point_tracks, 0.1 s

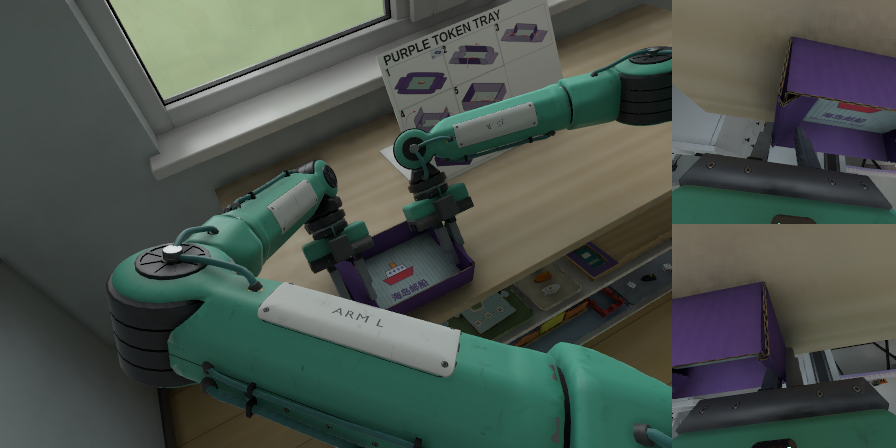R 221 58 737, 40 91 7, 90 -41 16, 7. L 41 126 692, 40 91 5, 90 -41 15, 31. Base. Camera 633, -18 -67 -72
0: (431.2, 194.1, 0.728)
1: (450.1, 257.9, 0.735)
2: (462.6, 251.8, 0.739)
10: (330.6, 232.6, 0.686)
11: (372.4, 290.2, 0.696)
12: (345.7, 303.2, 0.689)
base: (0.000, 0.000, 0.000)

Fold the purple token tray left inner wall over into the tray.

0: (430.9, 197.4, 0.734)
1: (451.0, 260.6, 0.737)
2: (463.2, 254.6, 0.741)
10: (329.0, 235.0, 0.694)
11: (370.1, 292.3, 0.702)
12: (344.6, 304.8, 0.695)
